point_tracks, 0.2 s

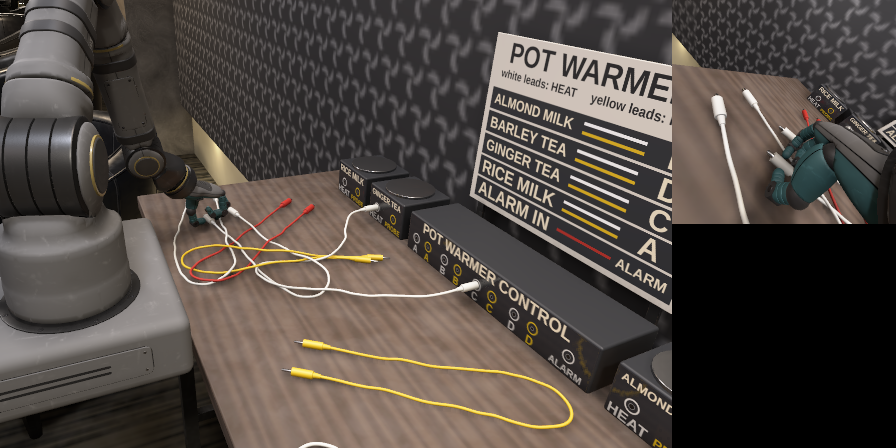R -250 -2 1061, -3 82 57, 80 -32 50, 8, tips 14 25 90, 15 55 92, 5 36 62. Base. Camera 1301, 5 -89 -45
0: (202.6, 169.0, 0.992)
1: (202.9, 224.1, 1.054)
2: (215.9, 219.6, 1.068)
3: (0.014, 0.025, 0.090)
4: (0.015, 0.055, 0.092)
5: (0.005, 0.036, 0.062)
base: (0.000, 0.000, 0.000)

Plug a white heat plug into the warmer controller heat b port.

0: (202.7, 169.1, 0.992)
1: (204.1, 223.8, 1.055)
2: (214.8, 220.1, 1.067)
3: (0.014, 0.028, 0.090)
4: (0.015, 0.050, 0.092)
